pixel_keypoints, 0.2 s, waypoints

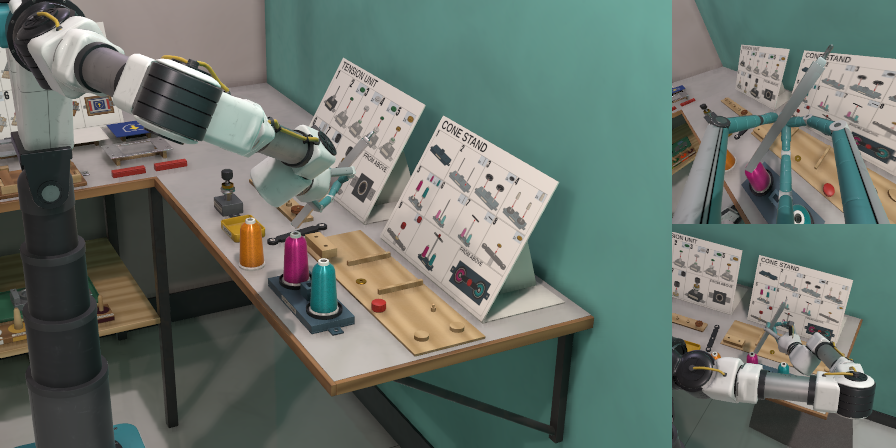R 1 -85 2077, 32 -3 95, 69 69 -21, 9, tips 0 -17 199, 4 7 197, -5 7 197. Base. Camera 1037, 0 -91 -41

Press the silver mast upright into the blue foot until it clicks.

R468440498488432497496442498t500516495i489488494m512489494 B500500500
